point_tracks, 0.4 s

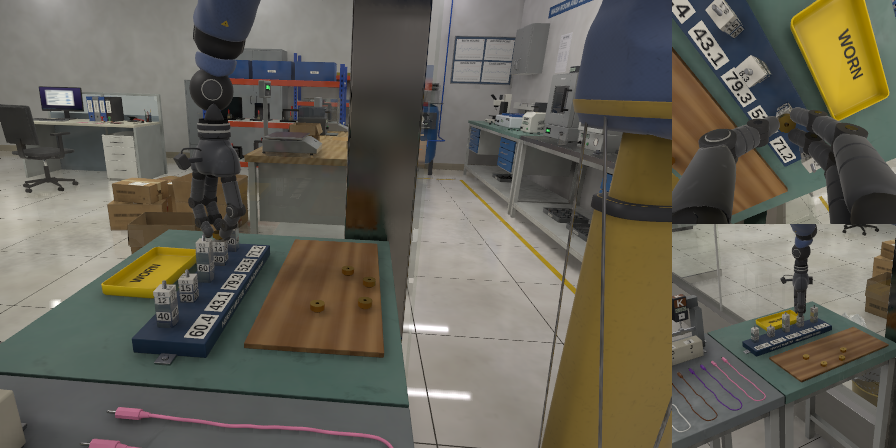R -234 7 832, -3 95 30, -78 -21 59, 12, tips 0 -17 176, 15 17 178, -15 17 178. Base. Camera 373, 3 -95 -31
0: (215.4, 167.2, 0.795)
1: (223.7, 228.2, 0.822)
2: (214.0, 224.8, 0.841)
3: (0.000, -0.017, 0.176)
4: (0.015, 0.017, 0.178)
5: (-0.015, 0.017, 0.178)
base: (0.000, 0.000, 0.000)

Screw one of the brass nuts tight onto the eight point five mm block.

0: (214.2, 167.1, 0.794)
1: (216.8, 228.0, 0.821)
2: (218.4, 224.9, 0.840)
3: (0.000, -0.004, 0.171)
4: (0.015, 0.008, 0.175)
5: (-0.015, 0.006, 0.174)
